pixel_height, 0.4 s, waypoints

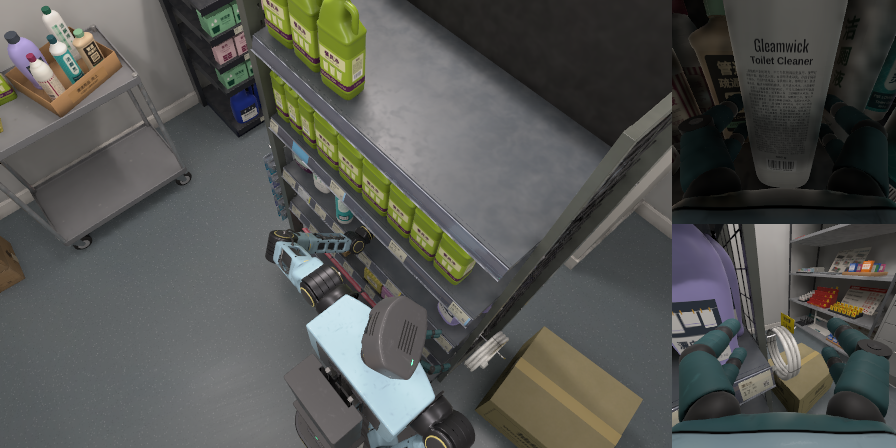R 280 1548 385, 99 0 14, 14 -1 -99, 90, tips 19 -53 131, 19 53 131, -19 53 131, -19 -53 131. L 186 1559 906, 78 0 62, 62 0 -78, 78, tips 19 47 131, 19 -47 131, -19 -48 131, -19 46 131. Base. Camera 1655, -3 88 48, 100 3 0

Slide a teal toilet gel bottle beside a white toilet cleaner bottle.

R440349106500500500499t500501500i500500500m500500500r500500500 L397209095500500500511t500506500i500495500m500495500r500506500 B500500500
